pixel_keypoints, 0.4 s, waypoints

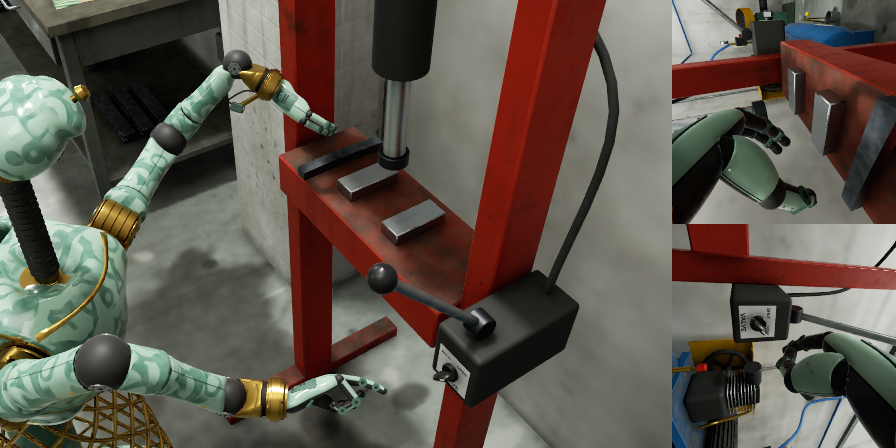R 37 293 1112, 77 64 5, 64 -77 -1, 0, tips 27 66 79, 24 92 102, 4 34 53. L -31 -202 1482, 63 23 74, -56 -53 64, 51, tips 12 -7 105, 18 -71 106, 3 -71 105. Camera 981, 1 -73 -68

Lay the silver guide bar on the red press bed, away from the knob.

R462714500519796500527781500t500500500i500500500m500501501 L444317501474336502496361499t500500500i500500500
